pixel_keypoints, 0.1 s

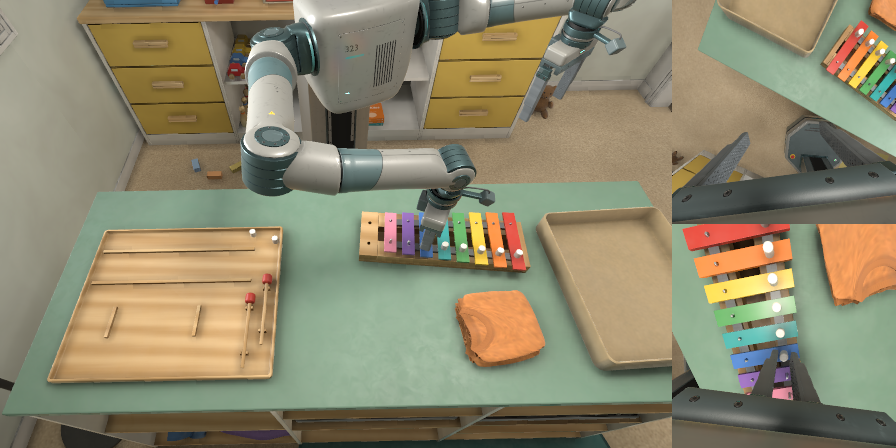R 224 40 947, 1 57 82, -40 76 -52, 22. L 517 -300 970, 1 57 82, -79 50 -34, 128. Base. Camera 1658, -1 -57 -82

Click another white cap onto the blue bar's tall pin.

R601475488 L726254500 B500500500
